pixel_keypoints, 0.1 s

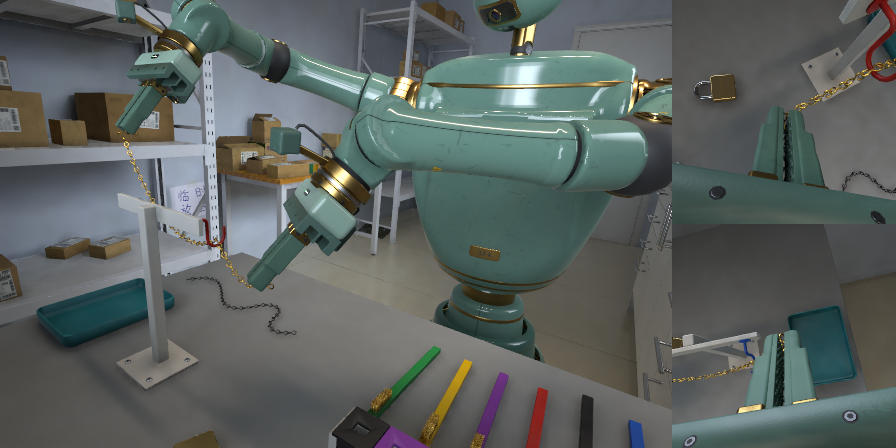R -304 -147 549, -41 87 -28, -80 -20 57, 4. L -86 59 426, -66 75 4, -24 -27 93, 4. Camera 1085, 4 -96 -27

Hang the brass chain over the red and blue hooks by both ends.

R337268507296360510291359505 L481485541414593534414603546
